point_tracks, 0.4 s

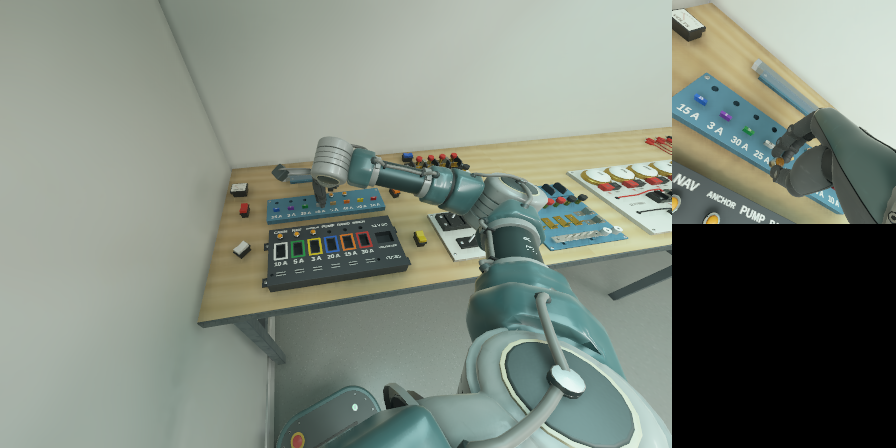R -40 -67 635, 0 65 76, -17 -75 64, 8, tips 15 33 124, 24 56 125, 6 57 126, -10 41 57, -22 41 52. Base. Camera 516, 0 -66 -75
0: (318.5, 163.3, 0.543)
1: (321.4, 202.7, 0.626)
2: (320.1, 196.0, 0.644)
3: (0.015, 0.033, 0.124)
4: (0.024, 0.056, 0.125)
5: (0.006, 0.057, 0.126)
6: (-0.010, 0.041, 0.057)
7: (-0.022, 0.041, 0.052)
base: (0.000, 0.000, 0.000)

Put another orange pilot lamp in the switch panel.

0: (325.1, 183.4, 0.501)
1: (327.1, 222.0, 0.585)
2: (326.0, 216.5, 0.598)
3: (0.016, 0.048, 0.119)
4: (0.022, 0.049, 0.122)
5: (0.005, 0.049, 0.122)
6: (-0.010, 0.043, 0.056)
7: (-0.021, 0.041, 0.051)
